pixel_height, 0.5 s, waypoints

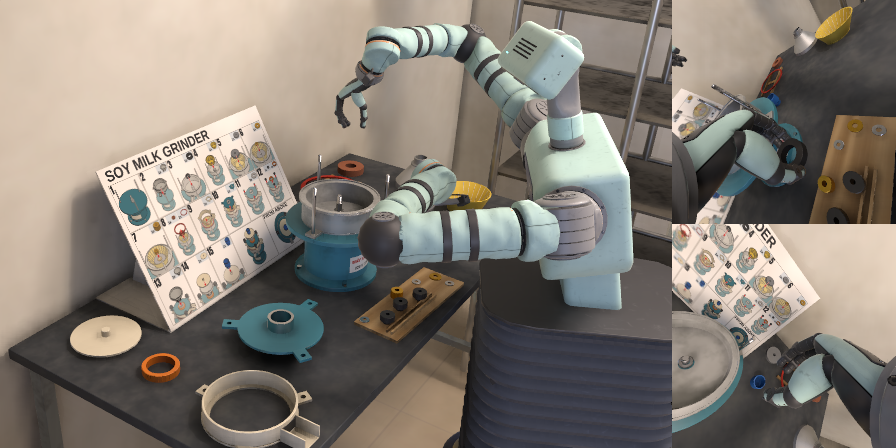R 72 643 1748, 20 98 -6, -82 20 54, 34, tips 12 16 105, 18 63 105, 3 62 105. L 203 823 1541, 0 100 0, 35 0 -94, 35, tips 13 -15 105, 18 -62 106, 3 -63 105. Base. Camera 978, 2 46 89, 100 -5 0

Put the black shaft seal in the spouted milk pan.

R353122335500500500499t500500500i500501500m499501500 L358187244500498500485t501494499i500505499m500501500 B500500500
